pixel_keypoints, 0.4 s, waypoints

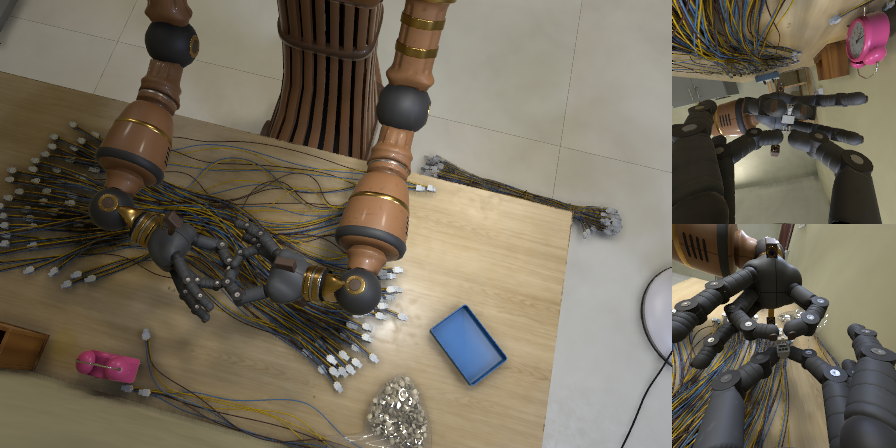R -193 92 933, 86 50 2, -38 68 -62, 5, tips 0 -13 145, 23 78 145, 0 9 146, -23 78 145. L -186 75 913, -95 -15 26, -27 78 -57, 4, tips 0 13 129, 23 -81 144, 0 -8 131, -23 -78 145. Camera 1056, 1 -31 -95

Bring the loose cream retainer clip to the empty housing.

R333525500394569498389581502t500507498i500500500m500488494r500500500 L456579498390569504394556501t500489494i500503501m500516489r500500500
